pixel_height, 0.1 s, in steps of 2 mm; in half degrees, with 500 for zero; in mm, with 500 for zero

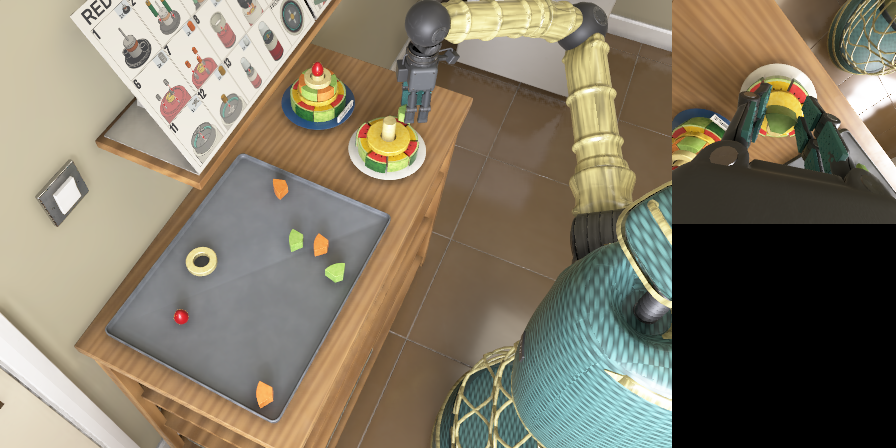R 186 1027 980, 1 100 0, 8 0 -100, 43. Camera 2036, 1 84 54, 100 -1 0

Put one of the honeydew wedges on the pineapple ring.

R414107503500500500498
